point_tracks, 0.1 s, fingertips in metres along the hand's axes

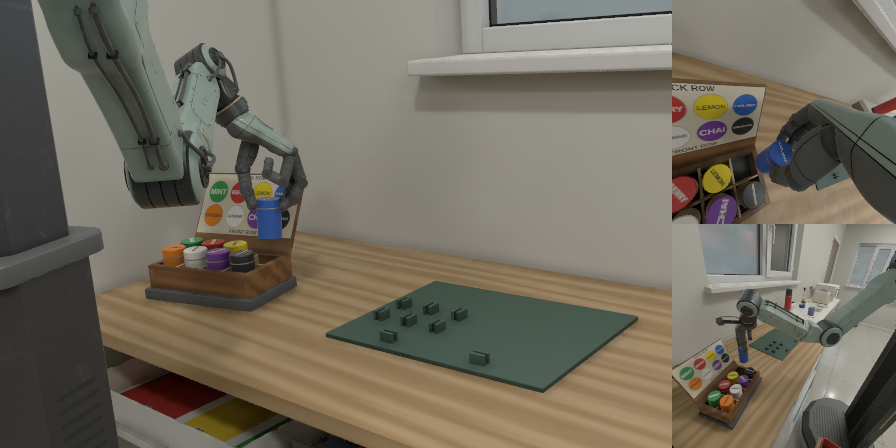R -122 -43 1477, -4 98 20, 98 -1 21, 37, tips 20 28 148, 31 85 150, 8 83 149, -14 52 67. Base. Camera 1274, -8 -97 -23
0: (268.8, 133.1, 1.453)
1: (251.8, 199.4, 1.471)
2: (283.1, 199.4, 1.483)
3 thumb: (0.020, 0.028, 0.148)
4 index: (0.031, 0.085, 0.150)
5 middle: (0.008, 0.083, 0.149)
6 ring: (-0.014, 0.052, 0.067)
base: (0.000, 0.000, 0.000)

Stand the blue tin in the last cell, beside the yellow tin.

0: (258.6, 134.2, 1.470)
1: (245.8, 199.7, 1.491)
2: (268.7, 199.7, 1.500)
3 thumb: (0.021, 0.041, 0.145)
4 index: (0.030, 0.078, 0.149)
5 middle: (0.008, 0.078, 0.148)
6 ring: (-0.014, 0.052, 0.068)
